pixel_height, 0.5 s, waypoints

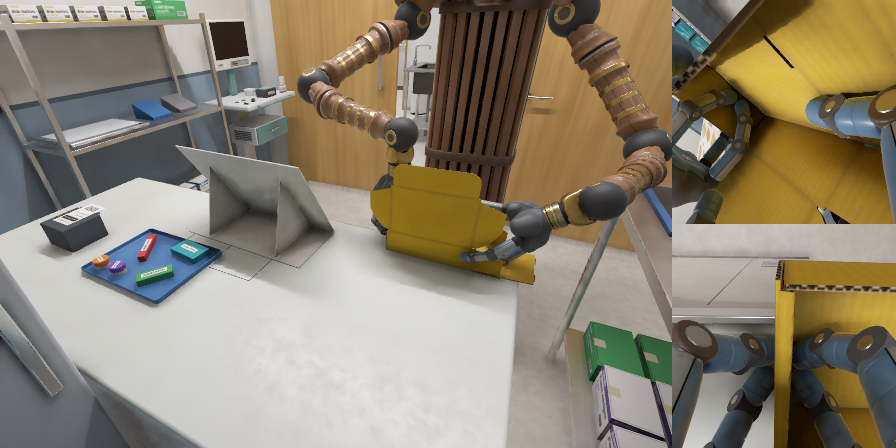R 150 525 815, 0 100 0, 32 0 -95, 18, tips 0 -20 175, 18 2 174, 2 18 174, -16 -4 174. L 326 501 714, -76 56 32, 52 83 -21, 114, tips 0 37 178, 94 -4 176, 0 -97 179, -63 -5 180. Base. Camera 549, -2 52 86, 100 4 0

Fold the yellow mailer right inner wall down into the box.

R395231023500500500508t500492501i508499501m500507501r492500501 L470244041502500505511t500511502i494498501m500500500r510500498 B500500500
